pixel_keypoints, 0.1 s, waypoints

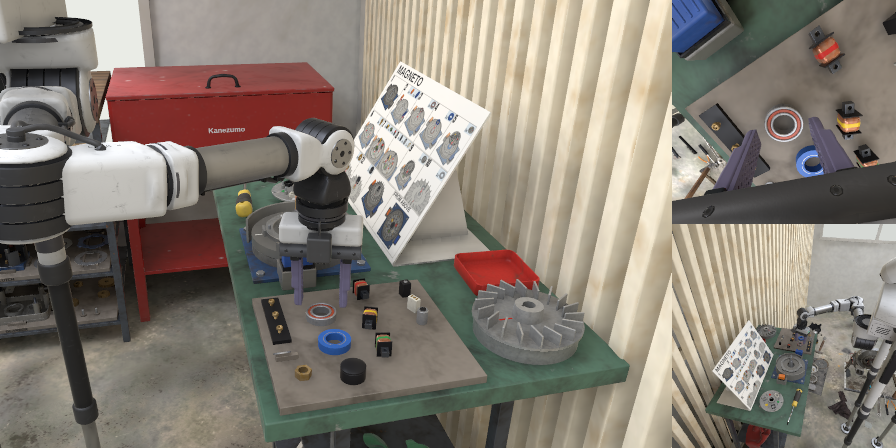R -21 103 907, -2 90 43, 100 5 -6, 53. Base. Camera 519, 2 -90 -43

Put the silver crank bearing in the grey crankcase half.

R485507507459616506509620507 B500500500
